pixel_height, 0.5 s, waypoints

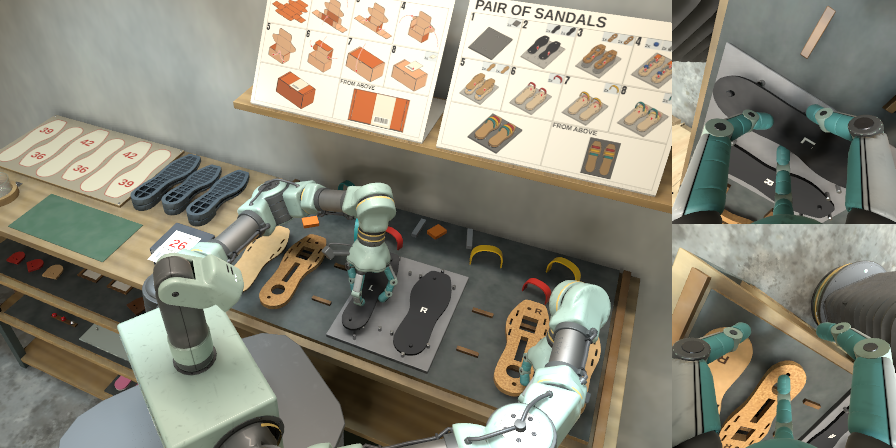R 358 1007 651, -14 98 -13, -93 -9 35, 84, tips 0 -50 147, 43 25 147, -44 25 146. L 43 1022 937, -9 98 -18, -56 10 82, 50, tips 0 37 146, 18 -12 143, -34 -21 147. Base. Camera 1076, -1 65 76, 100 2 0

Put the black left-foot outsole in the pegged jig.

R536400069500500500501t500499501i500500500m500500500 L370299044500501499487t500492498i499499500m508511497 B500500499
